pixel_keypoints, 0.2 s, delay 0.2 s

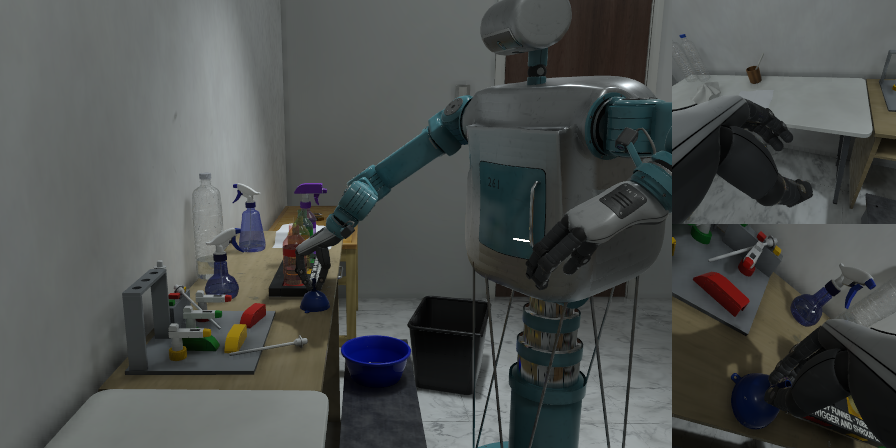R -53 138 1354, 1 98 21, -95 -5 30, 6, tips 15 34 124, 21 54 126, 4 56 126. L 276 58 739, -29 74 60, 82 -13 56, 50, tips 15 -14 125, 24 -79 125, 6 -79 126. Base. Camera 1225, -2 -98 -21

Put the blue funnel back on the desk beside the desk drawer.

R475512500481588501472587499t501511497i500495497m501496498 L772458500735560502699575498t500500500i500500500m500500500
